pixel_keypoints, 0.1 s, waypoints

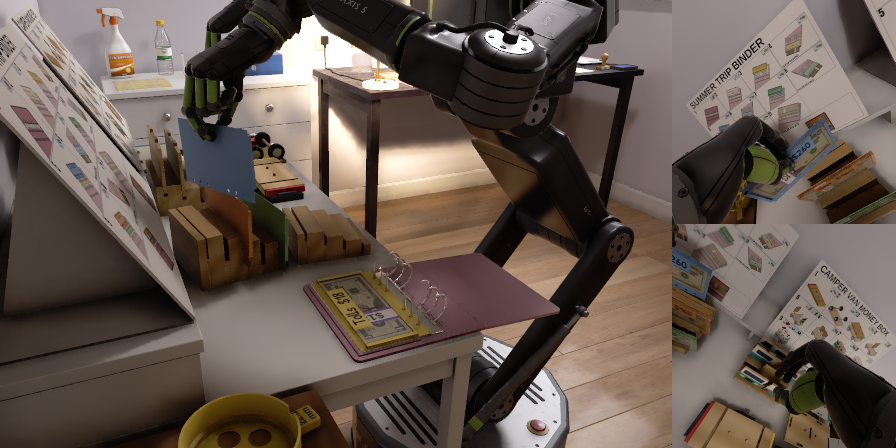R -192 -284 1054, 0 91 41, -92 16 -35, 12, tips 15 34 124, 23 60 126, 6 61 125, -10 40 66, -21 39 59. L -166 -127 764, -11 93 36, 86 -9 50, 0, tips 17 -41 124, 21 -58 126, 4 -54 124, -10 -40 66, -22 -39 59. Base. Camera 418, 0 -91 -41

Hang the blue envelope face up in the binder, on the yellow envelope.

R393170500405271499390273500t500501500i499500500m500500500r500500500l500500500 L391245394426381425412389431t501487495i500508497m500507497r500500499l500500501 B500500500
